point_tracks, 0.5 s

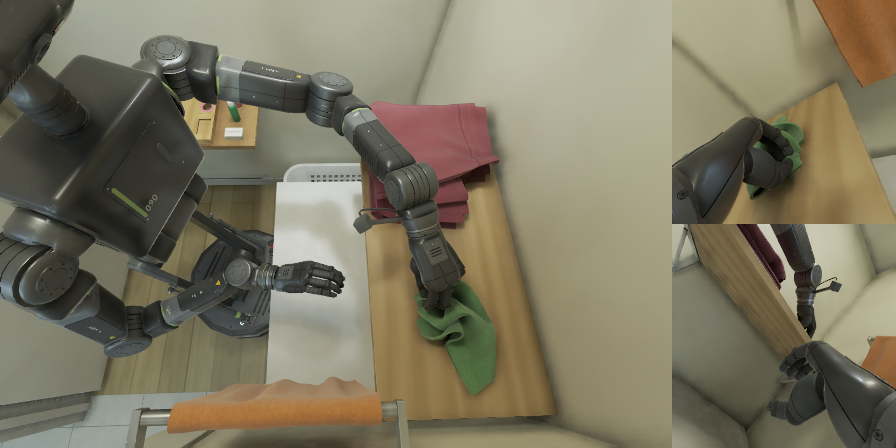R -7 146 769, 85 41 34, 51 -43 -75, 45, tips 15 17 124, 21 77 125, 4 77 125, -13 77 122, -28 79 110. L 175 140 606, 12 67 73, -36 -66 66, 2, tips 16 -42 122, 24 -60 125, 5 -58 124, -10 -43 56, -22 -42 51. Base. Camera 987, 3 -39 -92
0: (288.3, 264.9, 0.728)
1: (325.8, 286.2, 0.793)
2: (338.9, 278.6, 0.744)
3: (0.015, 0.017, 0.124)
4: (0.021, 0.077, 0.125)
5: (0.004, 0.077, 0.125)
6: (-0.013, 0.077, 0.122)
7: (-0.028, 0.079, 0.110)
10: (431.9, 258.5, 0.519)
11: (422.3, 290.5, 0.613)
12: (428.4, 299.5, 0.599)
13: (0.016, -0.042, 0.122)
14: (0.024, -0.060, 0.125)
15: (0.005, -0.058, 0.124)
16: (-0.010, -0.043, 0.056)
17: (-0.022, -0.042, 0.051)
base: (0.000, 0.000, 0.000)

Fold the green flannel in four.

0: (288.6, 265.1, 0.728)
1: (326.0, 286.4, 0.793)
2: (339.2, 278.8, 0.745)
5: (0.004, 0.076, 0.125)
7: (-0.028, 0.079, 0.109)
10: (438.8, 258.3, 0.500)
11: (425.1, 288.3, 0.599)
12: (431.0, 297.1, 0.587)
13: (0.018, -0.059, 0.115)
14: (0.021, -0.047, 0.120)
15: (0.006, -0.047, 0.119)
16: (-0.010, -0.044, 0.056)
17: (-0.021, -0.042, 0.051)
